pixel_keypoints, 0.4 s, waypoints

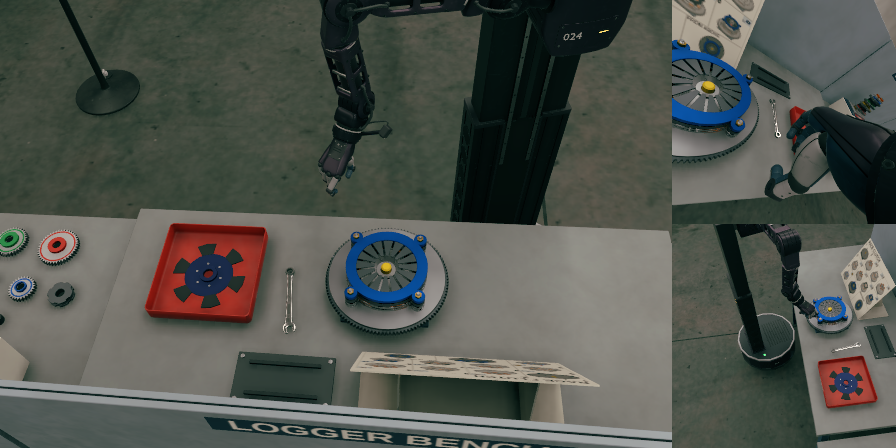R 13 -87 1453, 7 58 81, -56 70 -45, 26, tips 13 13 91, 13 66 91, 5 36 62, -8 34 56, -18 33 50. Base. Camera 2170, -7 -58 -81

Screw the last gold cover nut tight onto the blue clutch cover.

done
